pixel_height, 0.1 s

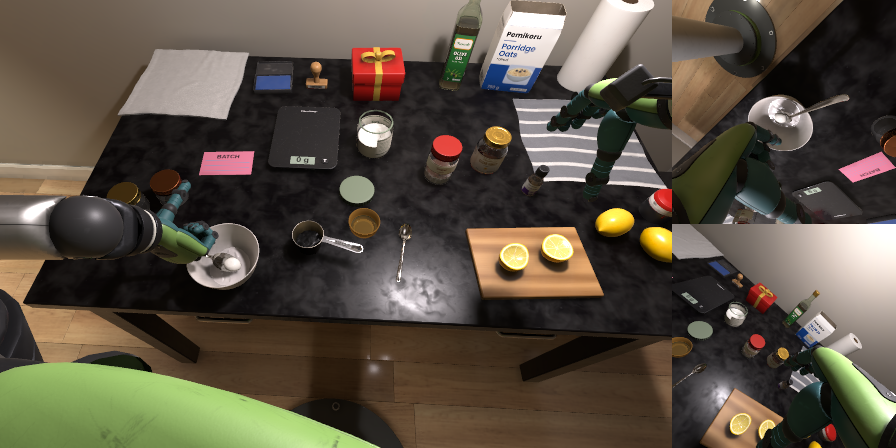R 309 350 325, 0 100 0, -2 0 100, 96, tips 15 -12 123, 21 106 124, 4 106 125, -13 107 122, -28 104 102. L -239 523 343, 19 40 89, -20 -88 44, 68, tips 15 9 124, 15 -103 125, 6 -43 74, -10 -40 66, -22 -39 59. Camera 687, 0 85 53, 100 0 0

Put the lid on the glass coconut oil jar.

R573154337 L209207166495485491499t500500500i500501500m500500500r500500500l500500500
